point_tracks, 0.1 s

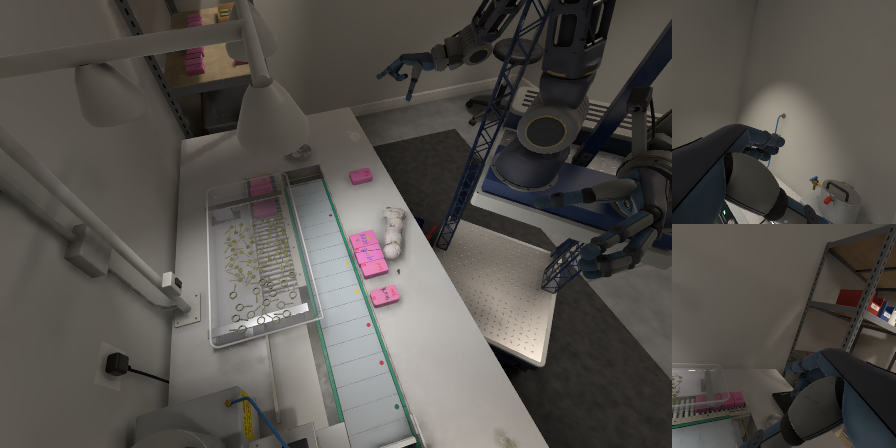R 158 -375 850, -55 73 40, -79 -62 4, 60, tips 13 -11 103, 13 88 104, 5 37 66, -8 33 60. L 257 2 350, -92 29 27, 5 -58 81, 81, tips 13 10 103, 18 -89 104, 3 -89 105, -11 -90 102. Camera 839, -5 -61 -79
0: (422.2, 43.1, 0.802)
1: (404.7, 94.3, 0.848)
2: (381.4, 76.7, 0.852)
3: (0.013, -0.011, 0.103)
4: (0.013, 0.088, 0.104)
5: (0.005, 0.037, 0.066)
6: (-0.008, 0.033, 0.060)
10: (695.3, 190.4, 0.317)
11: (542.0, 200.9, 0.391)
12: (591.1, 254.4, 0.309)
13: (0.013, 0.010, 0.103)
14: (0.018, -0.089, 0.104)
15: (0.003, -0.089, 0.105)
16: (-0.011, -0.090, 0.102)

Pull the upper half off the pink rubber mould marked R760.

0: (422.2, 43.1, 0.802)
1: (404.3, 94.0, 0.848)
2: (381.8, 77.0, 0.852)
3: (0.013, -0.010, 0.103)
4: (0.012, 0.086, 0.104)
5: (0.005, 0.036, 0.063)
6: (-0.008, 0.033, 0.055)
